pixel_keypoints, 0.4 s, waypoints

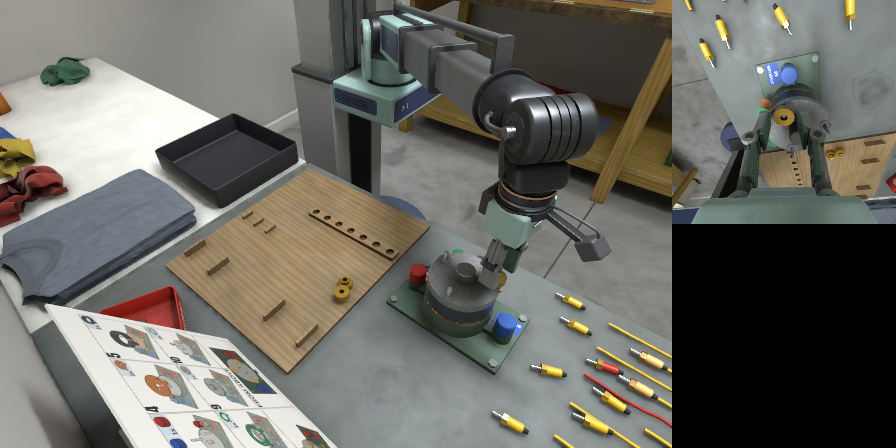R 238 66 570, 6 73 68, -78 46 -42, 35. Camera 581, -6 -73 -68

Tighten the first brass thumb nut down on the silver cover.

R682472499653545514670588483
